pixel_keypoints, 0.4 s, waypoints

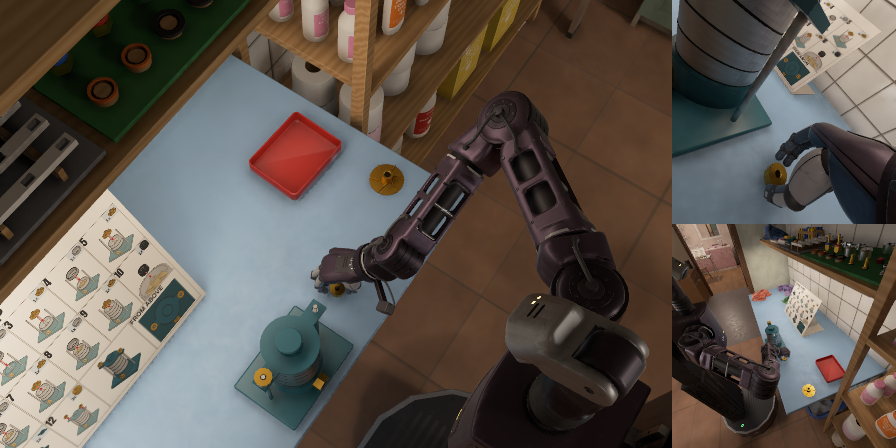R 2 114 1352, -1 41 91, -98 -17 7, 31, tips 13 17 104, 20 60 105, 6 61 105, -9 36 47, -18 35 43. Base. Camera 1305, 1 -41 -91

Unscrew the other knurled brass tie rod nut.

R490542395506590402473576405t500498500i499504500m500503500r500498508l500499505 B500500500
